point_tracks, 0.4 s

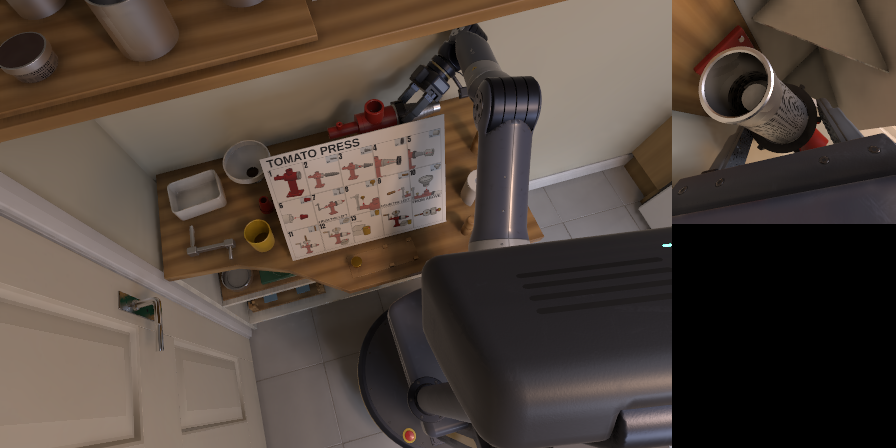R 168 -283 999, -64 69 33, 19 56 -81, 77. Base. Camera 974, -7 -40 -91
0: (435.1, 73.9, 0.959)
1: (395.0, 106.2, 1.038)
2: (407.4, 118.7, 0.959)
base: (0.000, 0.000, 0.000)

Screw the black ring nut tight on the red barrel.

0: (443.7, 86.9, 0.930)
1: (394.2, 93.7, 1.011)
2: (408.1, 132.8, 0.982)
